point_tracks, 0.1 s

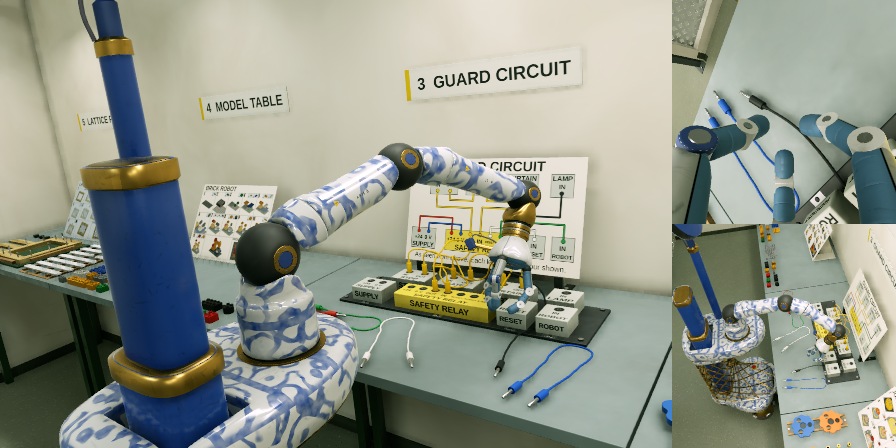R 352 172 1188, -28 93 -24, 57 36 74, 31, tips 0 -23 147, 20 12 147, -20 12 147. Base. Camera 1322, -12 -96 -24
0: (510.8, 250.4, 1.217)
1: (495.2, 300.4, 1.170)
2: (503.6, 306.3, 1.207)
3: (0.000, -0.023, 0.147)
4: (0.020, 0.012, 0.147)
5: (-0.020, 0.012, 0.147)
base: (0.000, 0.000, 0.000)

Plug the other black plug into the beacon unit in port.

0: (515.8, 264.6, 1.205)
1: (500.1, 311.7, 1.144)
2: (507.0, 320.6, 1.180)
3: (0.000, -0.022, 0.147)
